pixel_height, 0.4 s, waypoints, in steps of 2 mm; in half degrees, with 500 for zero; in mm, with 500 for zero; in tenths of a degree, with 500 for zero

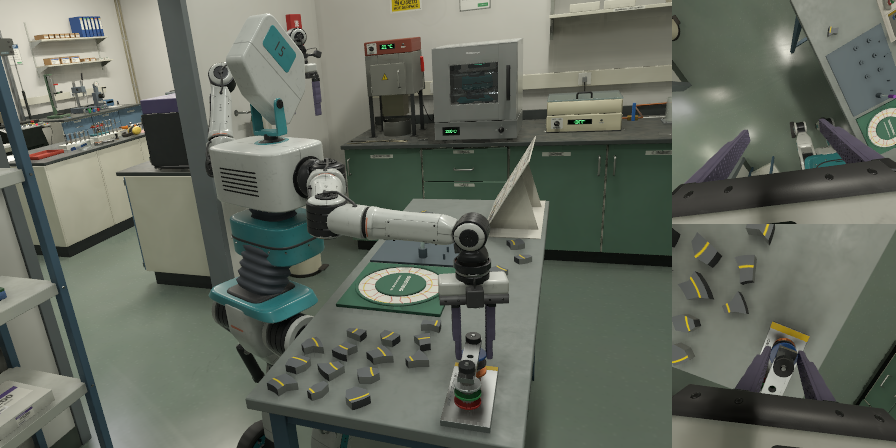R 217 623 948, 0 100 0, 99 0 -12, 48. L -138 242 2001, 0 100 0, 72 0 -69, 128. Base. Camera 1519, -3 32 95, 100 10 0

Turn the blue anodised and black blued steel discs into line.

R474350449500499500512 L304111638
